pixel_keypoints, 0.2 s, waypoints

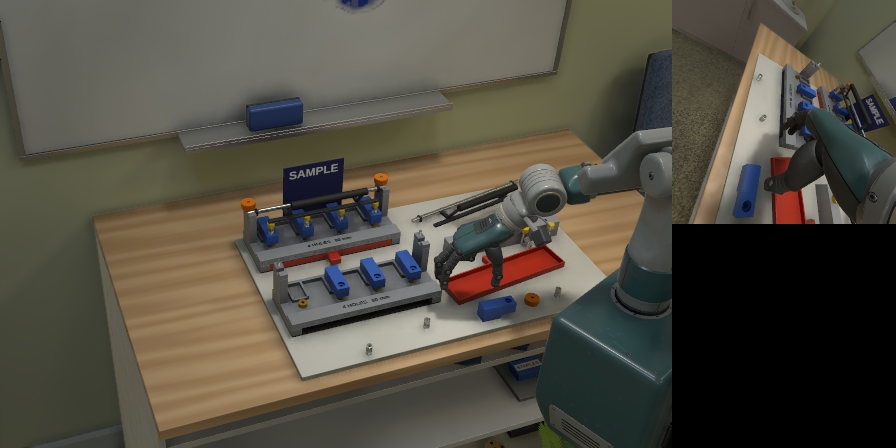R 245 104 1729, -5 80 60, -100 -2 -6, 80, tips 15 -1 124, 24 94 126, 6 94 125, -10 40 66, -21 39 60. Camera 1197, 4 -80 -60

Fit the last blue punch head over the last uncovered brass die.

R663515502680586507627598497t500501500i500500500m500499500l499500500
